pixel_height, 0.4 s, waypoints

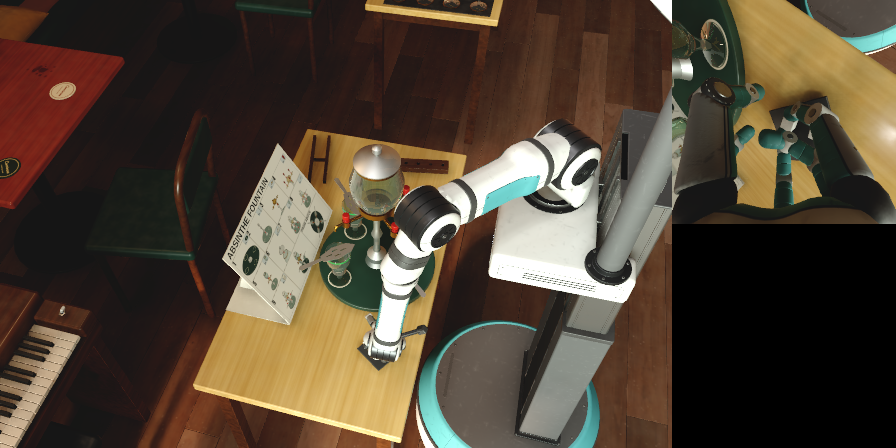R 53 1581 870, 3 85 53, -62 43 -65, 38, tips 0 -49 147, 14 -5 147, -10 -15 113, -9 12 146, -46 -15 147. Base. Camera 1609, -4 78 62, 100 5 0

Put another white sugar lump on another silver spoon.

R381328066500513500485i494504497m500500500r505496497l500500500
